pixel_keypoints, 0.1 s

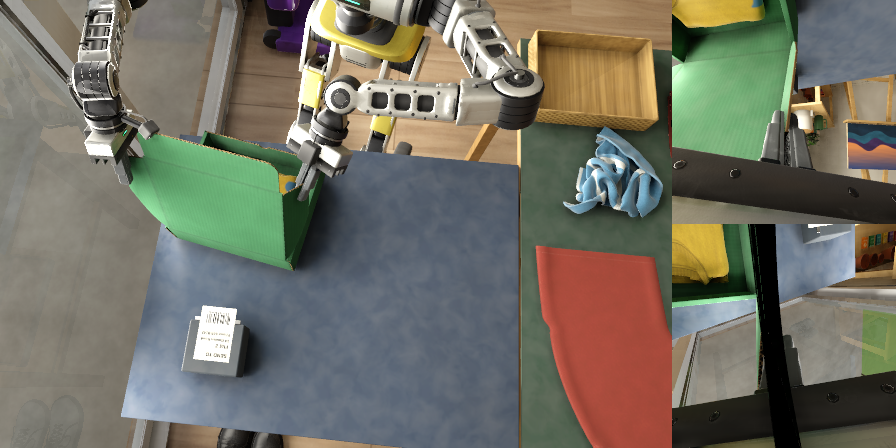R -411 -92 1020, -4 71 70, -9 70 -71, 0. L -68 -61 1013, -39 80 46, 77 56 -32, 3. Base. Camera 1220, 0 -29 -96

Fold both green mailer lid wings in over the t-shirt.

R278349505296423503292432502 L481367502465453502458447500 B500500500
